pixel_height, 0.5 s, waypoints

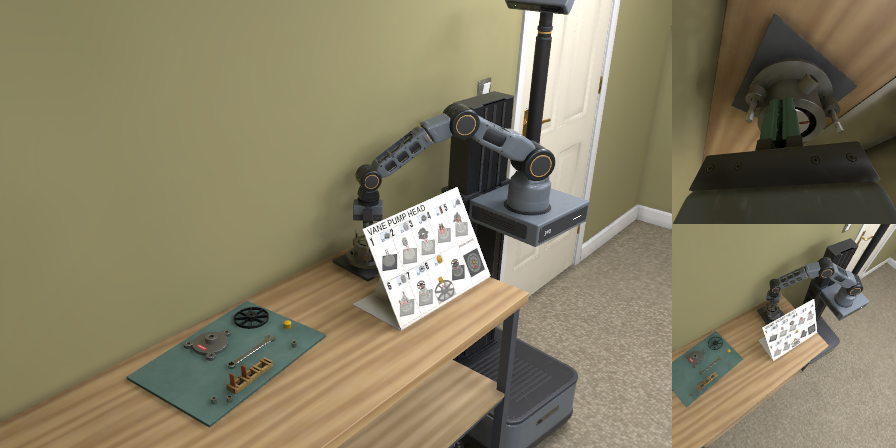R 86 994 2000, -1 100 0, 100 1 -7, 3. Base. Camera 1097, -1 43 90, 100 2 0

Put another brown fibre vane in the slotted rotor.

R367231101500500500510
